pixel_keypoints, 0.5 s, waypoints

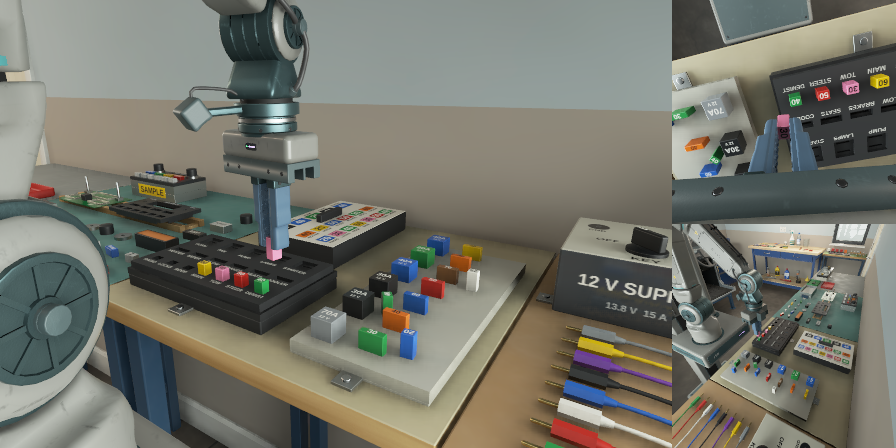R -73 15 534, 1 96 29, -74 -19 65, 11. Base. Camera 275, 0 -96 -29

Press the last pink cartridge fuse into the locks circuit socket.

R375359588383507584384500579 B500500500
